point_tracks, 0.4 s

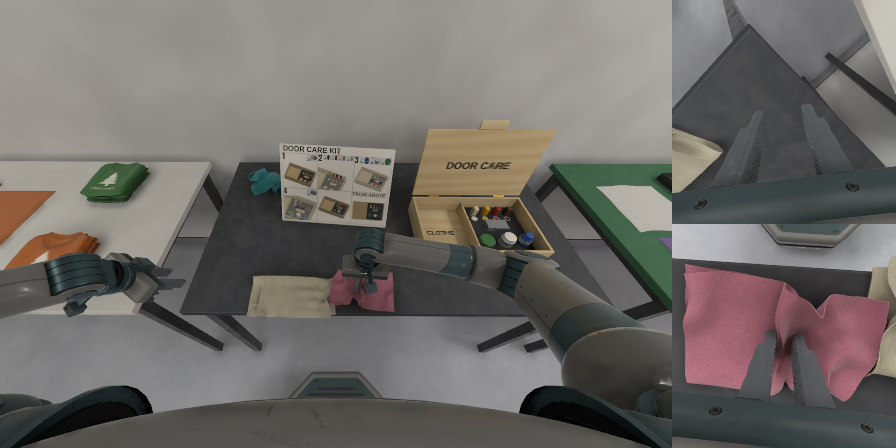R 83 211 794, 0 61 79, -100 -7 5, 18. L -463 153 678, 0 23 97, -82 -56 13, 42. Base. Head 0 52. Camera 770, 0 -62 -79
0: (363.5, 270.0, 0.700)
1: (365.7, 287.1, 0.793)
2: (354.2, 286.1, 0.795)
10: (138.1, 276.5, 0.562)
11: (164.3, 270.5, 0.683)
12: (180.1, 283.4, 0.674)
base: (0.000, 0.000, 0.000)
head: (0.000, 0.906)

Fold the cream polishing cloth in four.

0: (361.2, 270.5, 0.703)
1: (362.4, 287.4, 0.797)
2: (353.5, 286.6, 0.798)
10: (138.2, 276.4, 0.561)
11: (164.4, 270.4, 0.682)
12: (180.2, 283.3, 0.674)
